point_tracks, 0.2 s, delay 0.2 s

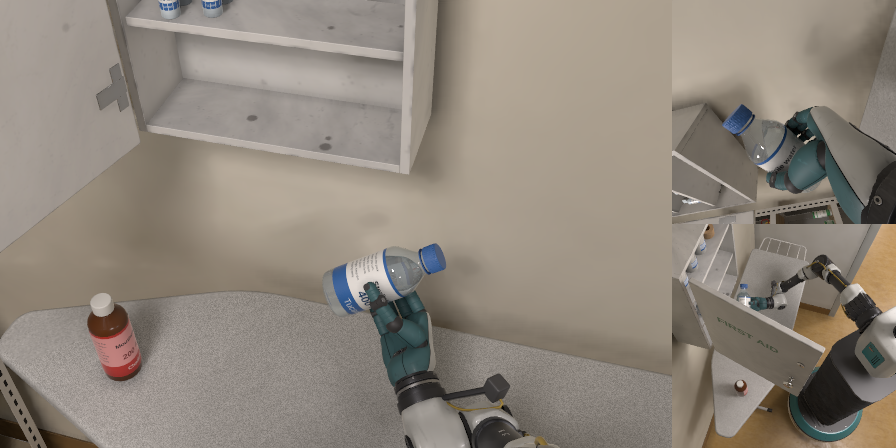R 58 76 1060, -56 -82 -11, 28 -31 91, 58, tips 15 11 124, 20 84 125, 3 84 125, -13 84 122, -28 81 109. Camera 1860, -3 -73 -68
0: (428.1, 351.8, 1.073)
1: (371.5, 291.2, 1.024)
2: (385.2, 269.0, 1.095)
3: (0.015, 0.011, 0.124)
4: (0.020, 0.084, 0.125)
5: (0.003, 0.084, 0.125)
6: (-0.013, 0.084, 0.122)
7: (-0.028, 0.081, 0.109)

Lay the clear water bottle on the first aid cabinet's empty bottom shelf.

0: (390.1, 349.8, 1.066)
1: (359.5, 278.3, 1.006)
2: (363.8, 261.1, 1.066)
3: (0.016, 0.038, 0.120)
4: (0.020, 0.069, 0.124)
5: (0.004, 0.076, 0.124)
6: (-0.013, 0.080, 0.122)
7: (-0.027, 0.081, 0.109)
